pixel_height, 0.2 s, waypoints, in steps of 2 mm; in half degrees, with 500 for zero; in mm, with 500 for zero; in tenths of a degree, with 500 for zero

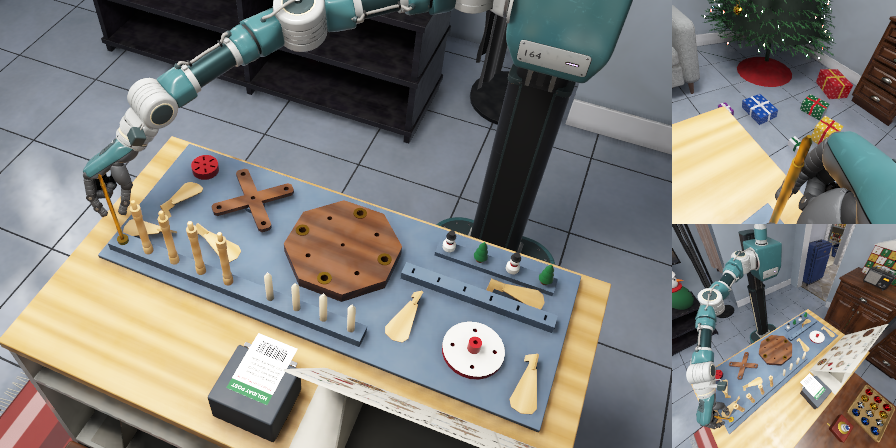R -414 1023 866, 5 91 -41, -99 0 -12, 9, tips 15 29 124, 15 64 126, 6 44 74, -10 40 66, -21 39 60. Base. Camera 1948, 1 78 63, 100 -1 0

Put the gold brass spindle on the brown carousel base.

R111208463500500500493t500505500i500495500m500500500r500500500l500500500 B500500500
